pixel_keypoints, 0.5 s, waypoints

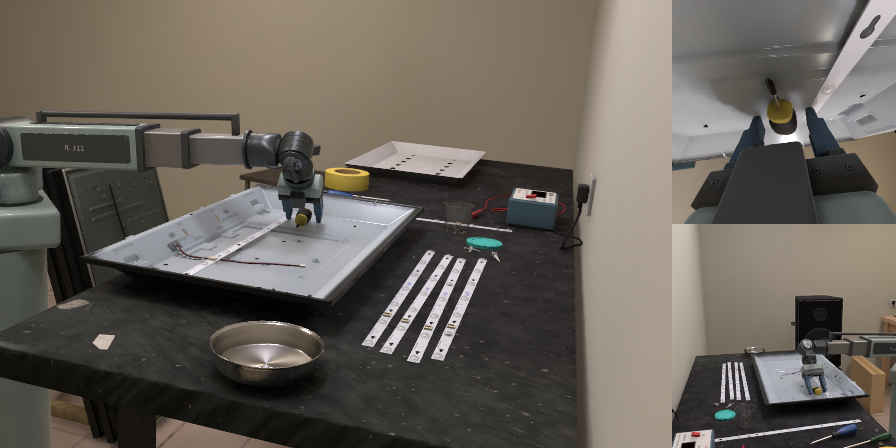R -74 -24 1707, 5 59 81, -99 -11 13, 60. Camera 433, 7 -97 -24

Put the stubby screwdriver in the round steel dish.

R463434500477485501458481499
